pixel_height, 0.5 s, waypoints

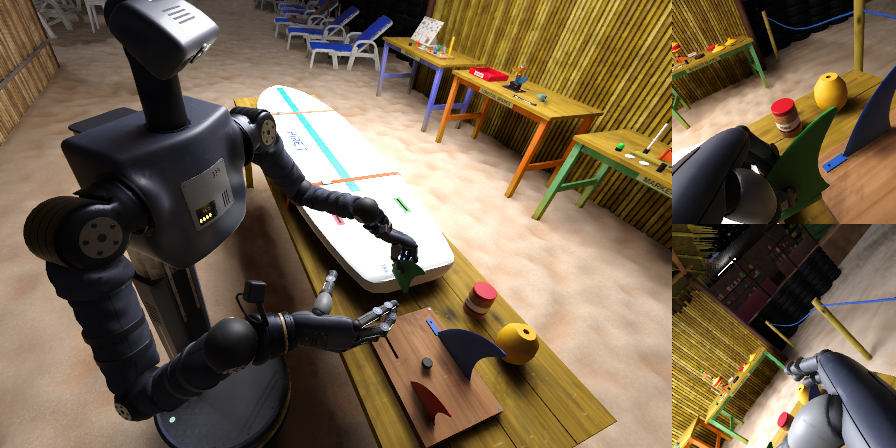R 82 443 355, 53 10 85, 85 1 -53, 96, tips 15 -12 123, 21 106 124, 4 106 125, -13 107 122, -28 104 102. L 263 702 654, 16 93 -33, -97 9 -21, 2, tips 15 -40 123, 21 -58 125, 4 -56 124, -13 -54 122, -28 -56 109. Base. Camera 895, 6 64 77, 100 -9 0

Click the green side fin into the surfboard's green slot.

R360291453 L404238205505500497498t501491496i500508497m500503499r500502499l500500500 B500500500
